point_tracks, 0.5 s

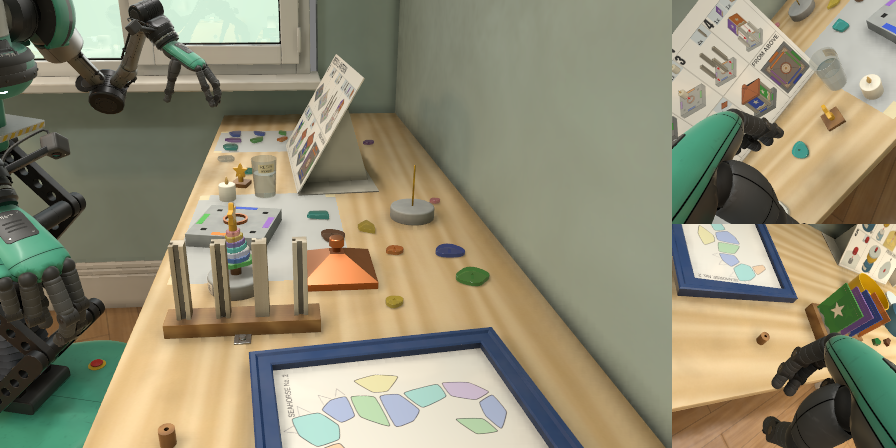R -310 110 636, -1 92 40, 82 24 -52, 28, tips 15 26 124, 24 68 125, 7 69 125, -10 40 66, -22 39 60. L -354 -302 1401, -5 91 40, -98 -12 15, 96, tips 15 12 123, 21 -106 124, 4 -106 125, -13 -107 122, -28 -104 102. Base. Camera 1268, 0 -92 -40
0: (32.2, 223.1, 0.588)
1: (42.3, 315.9, 0.648)
2: (66.6, 330.0, 0.623)
3: (0.015, 0.026, 0.124)
4: (0.024, 0.068, 0.125)
5: (0.007, 0.069, 0.125)
6: (-0.010, 0.040, 0.066)
7: (-0.022, 0.039, 0.060)
10: (186.5, 47.6, 1.352)
11: (166.8, 96.7, 1.409)
12: (211.9, 100.9, 1.392)
13: (0.015, 0.012, 0.123)
14: (0.021, -0.106, 0.124)
15: (0.004, -0.106, 0.125)
16: (-0.013, -0.107, 0.122)
17: (-0.028, -0.104, 0.102)
base: (0.000, 0.000, 0.000)

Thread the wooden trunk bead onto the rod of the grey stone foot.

0: (33.6, 223.7, 0.588)
1: (43.4, 316.5, 0.648)
2: (67.6, 330.5, 0.623)
4: (0.024, 0.067, 0.125)
5: (0.007, 0.068, 0.125)
7: (-0.021, 0.039, 0.060)
10: (187.1, 47.8, 1.352)
11: (167.3, 96.9, 1.409)
12: (212.4, 101.1, 1.392)
base: (0.080, -0.032, 0.007)
